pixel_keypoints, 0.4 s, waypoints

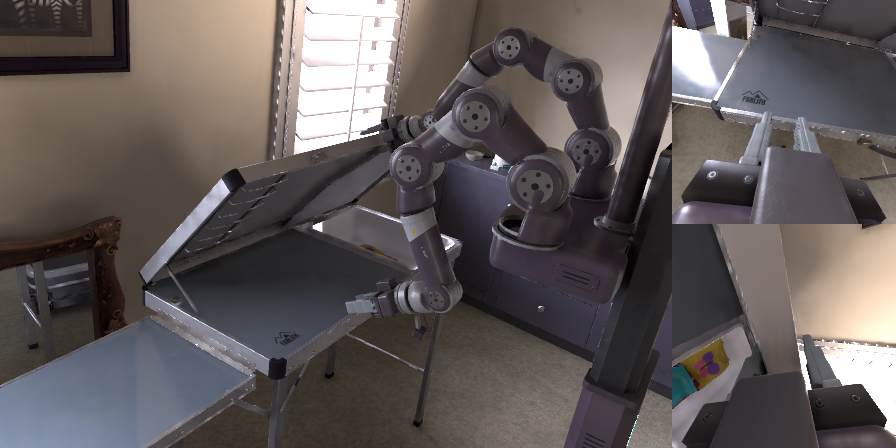R 94 -234 1707, -76 17 63, -29 -95 -9, 49. L 48 183 1357, -77 18 61, 57 -24 79, 32. Base. Camera 1580, 11 -92 -37

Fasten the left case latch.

R574380496541409496536378496 L564610500526612500514623500 B500500500
